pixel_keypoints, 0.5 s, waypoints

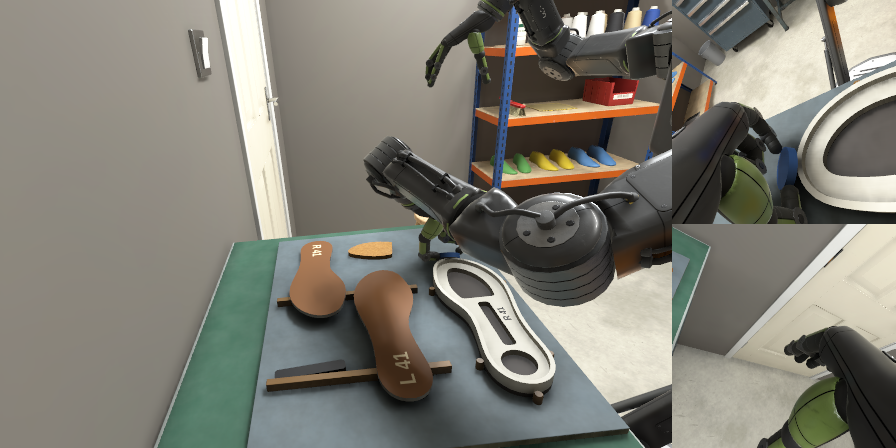R 272 -321 869, 8 90 42, -96 -5 29, 96, tips 15 -12 123, 21 106 124, 4 106 125, -13 107 122, -28 104 102. L 203 63 714, 8 90 43, -95 20 -25, 21, tips 17 -22 106, 17 -71 108, 6 -45 63, -10 -42 57, -22 -41 51. Base. Camera 394, -8 -90 -42

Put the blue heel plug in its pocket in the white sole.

R623194501 L612449491603543494616539489t501494498i501508497m500500500r499499499l500499499 B500500500
